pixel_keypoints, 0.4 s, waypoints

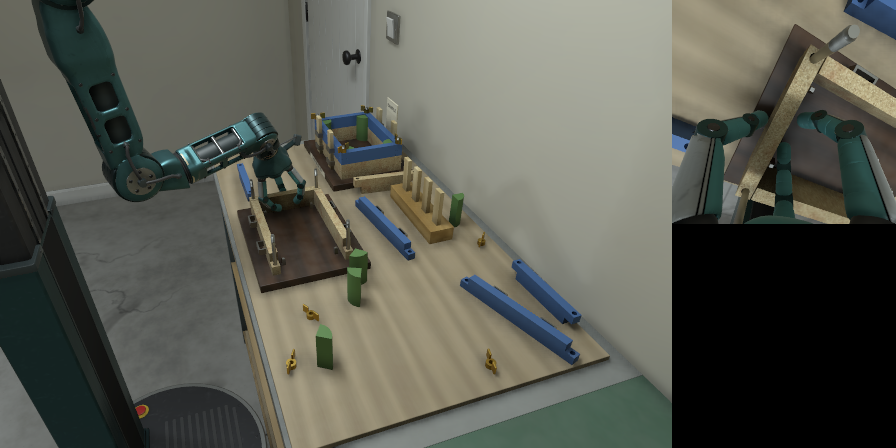R -125 -62 1240, 25 74 63, 28 57 -77, 41, tips 0 -31 153, 23 13 152, -25 14 152. Base. Camera 709, -2 -83 -56

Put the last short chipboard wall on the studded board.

R433393491446442494452463489t500498500i504503500m497502500 B500500500
